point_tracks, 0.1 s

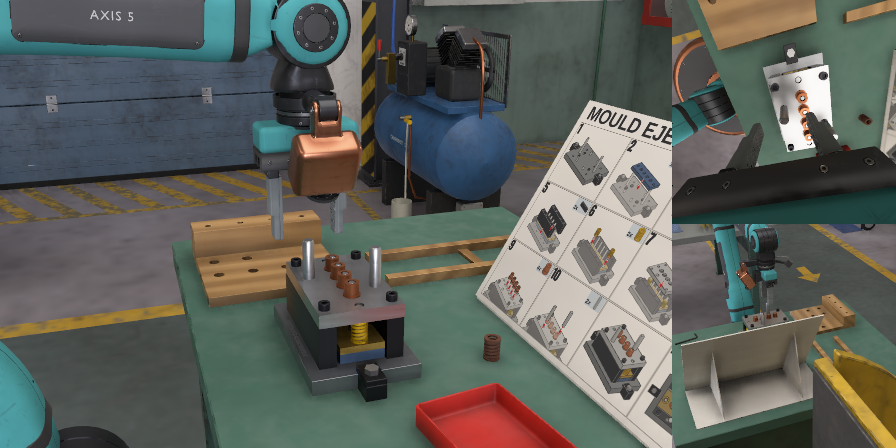R -33 1 831, 1 95 33, 96 -10 27, 60. Camera 431, -1 -94 -34
0: (304.2, 121.0, 0.792)
1: (272.8, 227.1, 0.821)
2: (339.3, 220.1, 0.842)

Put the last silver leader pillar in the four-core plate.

0: (302.9, 75.8, 0.776)
1: (270.9, 185.7, 0.804)
2: (338.8, 179.6, 0.825)
